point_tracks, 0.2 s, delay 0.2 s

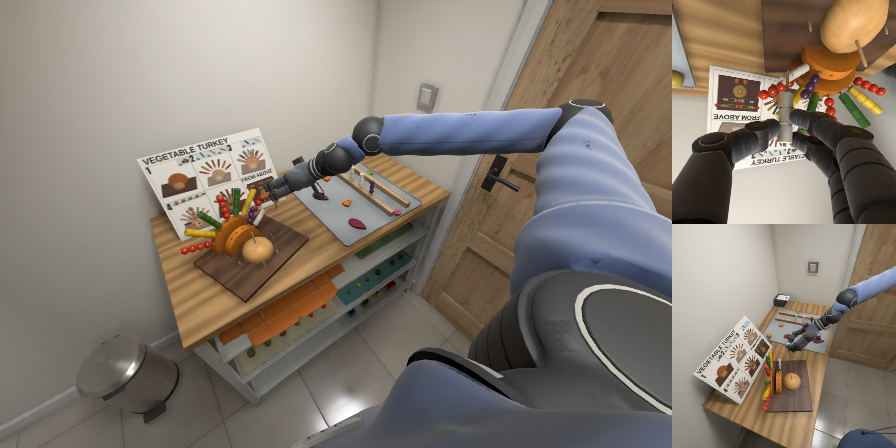R -191 -114 789, -75 20 63, -48 49 -73, 9, tips 0 -16 176, 15 15 178, -15 16 178. Base. Camera 666, 0 -72 -69
0: (300.3, 175.4, 0.714)
1: (278.3, 185.7, 0.800)
2: (272.5, 189.2, 0.779)
3: (0.000, -0.016, 0.176)
4: (0.015, 0.015, 0.178)
5: (-0.015, 0.016, 0.178)
base: (0.000, 0.000, 0.000)

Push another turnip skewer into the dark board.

0: (269.6, 186.3, 0.685)
1: (250.4, 196.0, 0.771)
2: (245.3, 198.4, 0.757)
3: (0.000, 0.003, 0.167)
4: (0.015, 0.000, 0.172)
5: (-0.015, 0.002, 0.172)
